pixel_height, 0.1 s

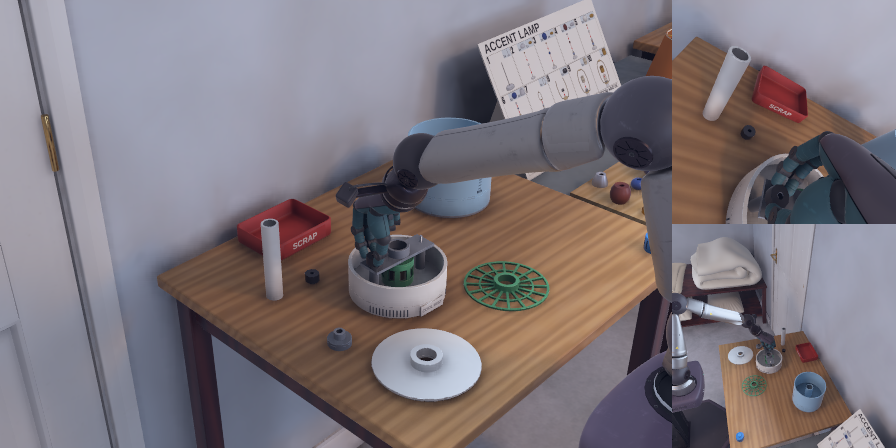R 41 771 1187, 1 100 -1, -44 2 90, 16, tips 17 30 124, 24 62 125, 5 61 124, -10 42 56, -22 42 51. Base. Camera 867, -1 52 86, 100 2 0

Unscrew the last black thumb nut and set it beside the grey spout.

R373253095501451501485t500520493i498490497m500493497r500500500l500500500 B500500500
